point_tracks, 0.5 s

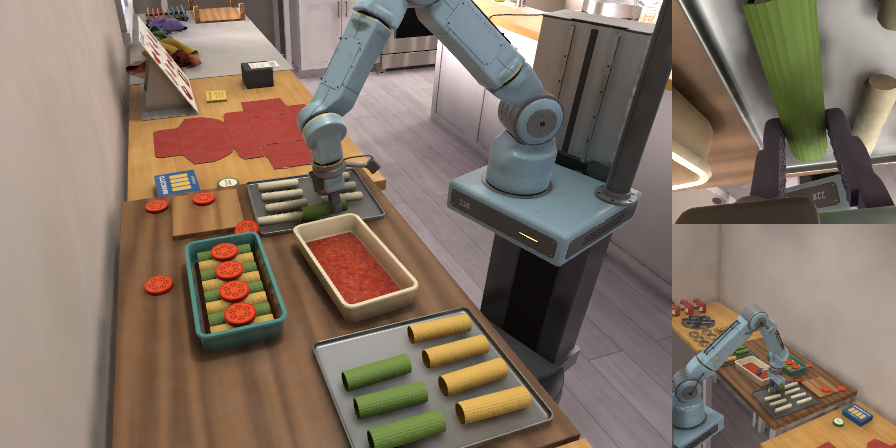R 1 -38 1142, 15 81 57, -30 -51 80, 28. Camera 616, 0 -84 -54
0: (326.7, 157.2, 1.073)
1: (339.0, 211.0, 1.122)
2: (332.3, 200.2, 1.161)

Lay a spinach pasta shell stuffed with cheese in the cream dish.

0: (331.0, 146.2, 1.056)
1: (341.4, 201.4, 1.107)
2: (334.6, 190.8, 1.144)
